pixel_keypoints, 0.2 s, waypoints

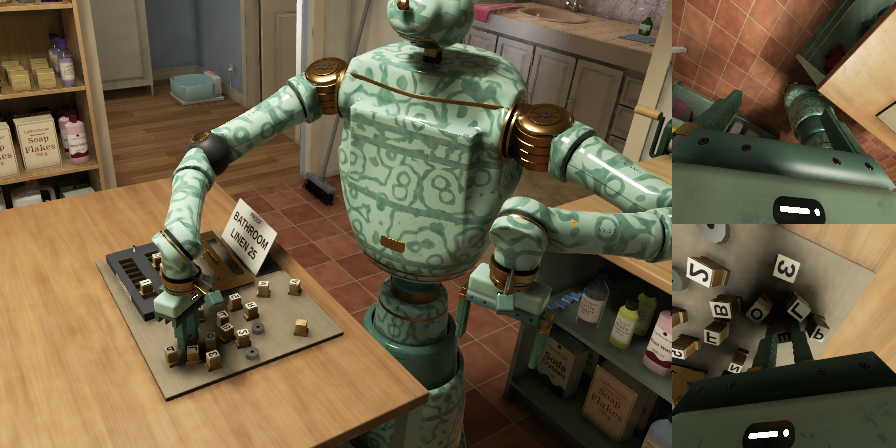R -280 218 1149, -4 87 49, -42 43 -80, 20. L 253 188 953, -4 87 49, -83 -31 47, 110. Base. Camera 799, 4 -87 -49

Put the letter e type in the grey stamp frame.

R346584495357656491347669499 L673583501 B500500501
